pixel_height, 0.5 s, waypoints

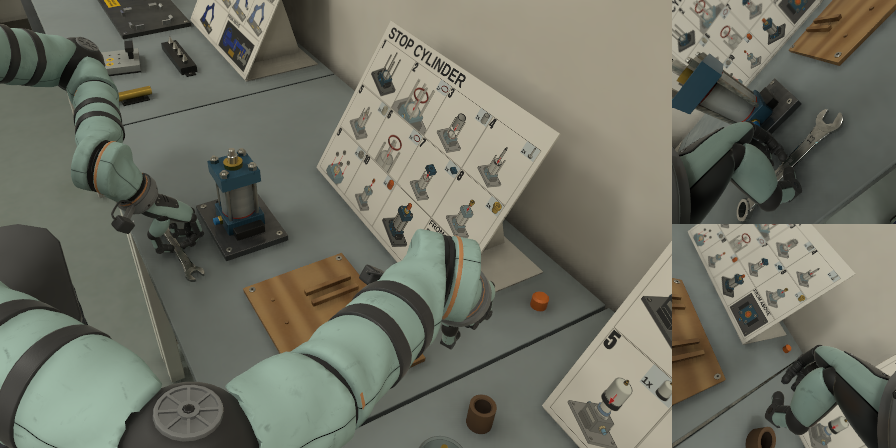R 148 579 494, 0 100 0, 67 0 74, 6, tips 15 26 91, 15 53 92, 6 36 62. L -263 689 769, -10 99 -6, -85 -12 -52, 3, tips 15 -27 90, 16 -48 90, 5 -37 55. Camera 687, 0 64 77, 100 0 0

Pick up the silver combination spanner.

R461333108500500500501t499499500i499501500m500500500 L176249000492500512497t501495498i500503500m500500500
